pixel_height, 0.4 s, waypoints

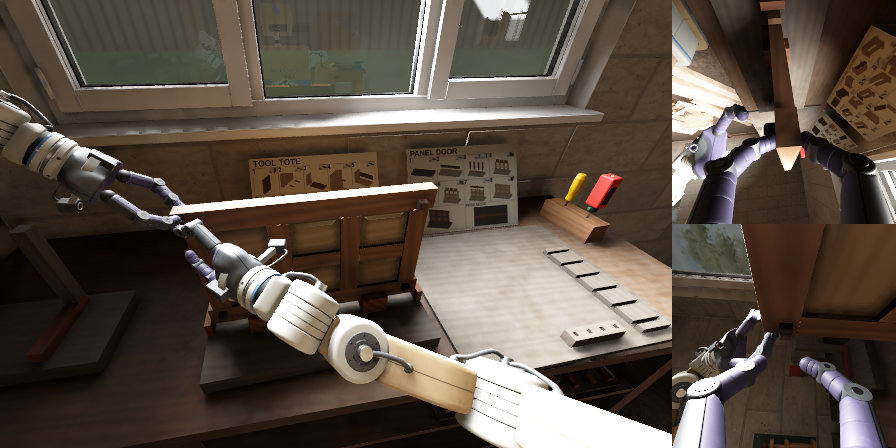R -233 282 350, -83 -2 56, 0 100 3, 34, tips 0 -26 145, 0 25 147. L -270 257 402, 69 70 20, -20 -7 98, 19, tips 0 23 146, 0 -13 144. Base. Head -12 34. Camera 607, 0 57 82, 100 0 0

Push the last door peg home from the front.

R182258326500500500498t500501501i500499500 L174214349500500500485t500470486i500535478 B500500500
